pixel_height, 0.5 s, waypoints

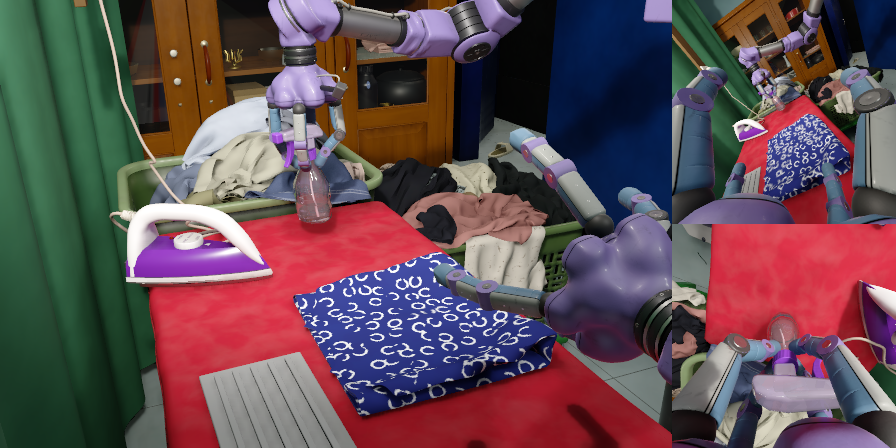R -67 333 1167, 2 100 1, -99 2 11, 20, tips 0 -20 177, 22 1 178, 0 20 178, -19 2 178. L 206 270 614, -25 0 97, 94 -26 24, 195, tips 0 110 179, 110 0 179, 0 -110 179, -110 0 179. Camera 491, -2 37 93, 100 4 0

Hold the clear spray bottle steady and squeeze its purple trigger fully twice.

R303169124500515502485t498526482i460499470m500466476r540499469 L541236220500500500500t500500500i500500500m500501500r500500500
